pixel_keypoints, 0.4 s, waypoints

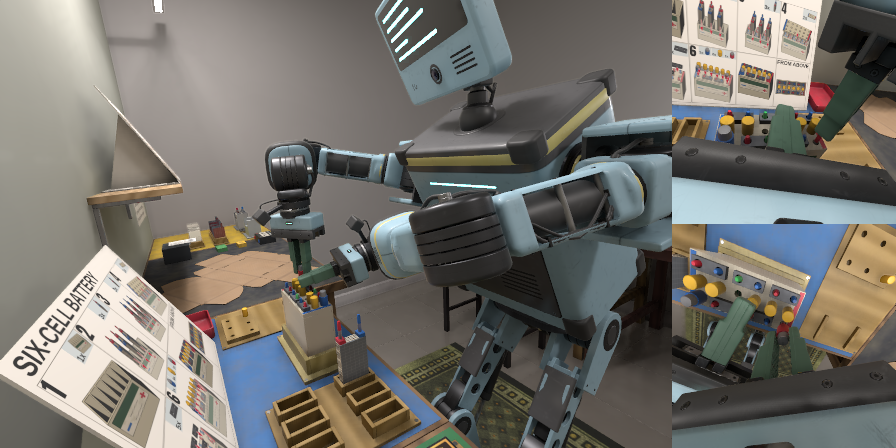R -74 97 710, 10 97 21, -86 -2 51, 14. L -64 116 660, -93 35 -14, -21 -20 96, 0. Base. Camera 408, -10 -97 -22

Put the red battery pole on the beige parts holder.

R439471546449548549442547538 L521557502468588509470595500 B500500500
